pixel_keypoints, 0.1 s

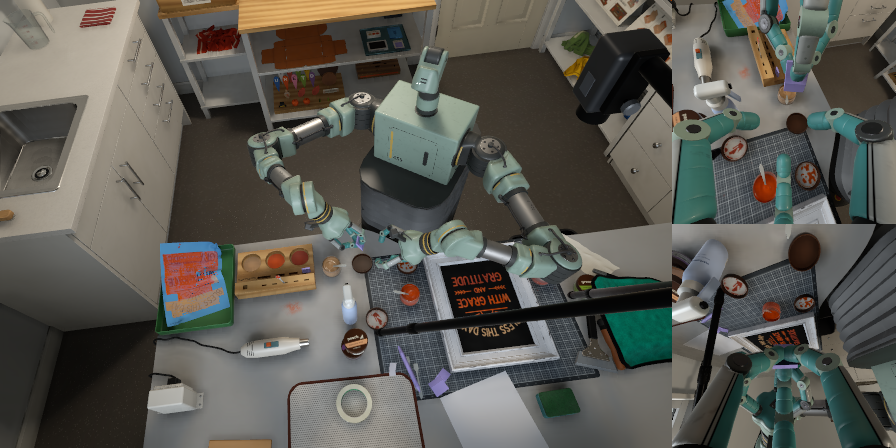R 60 51 1169, 60 50 62, 56 -82 10, 2, tips 0 -7 146, 6 3 146, -11 7 146. L 140 84 1165, -65 20 73, -20 -98 9, 59, tips 0 37 139, 33 -19 138, -32 -19 139. Base. Camera 1280, -7 -53 -84

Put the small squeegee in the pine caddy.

R482502521503534524505529526t500511494i487493491m515491491 L592551492555547493569580504t500500500i500500500m500500500 B500500500
